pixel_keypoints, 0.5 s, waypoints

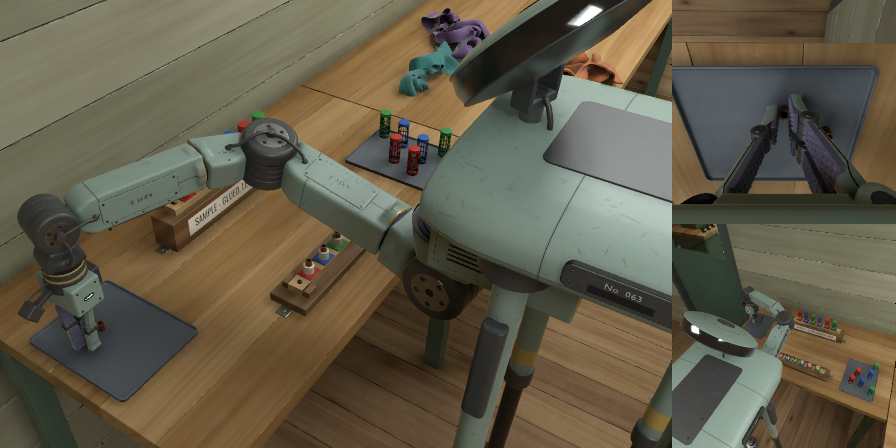R -414 190 1107, -1 78 63, -84 -35 42, 11. Base. Camera 882, 1 -77 -63

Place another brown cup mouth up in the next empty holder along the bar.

R236577490258660492248650490 B500500500
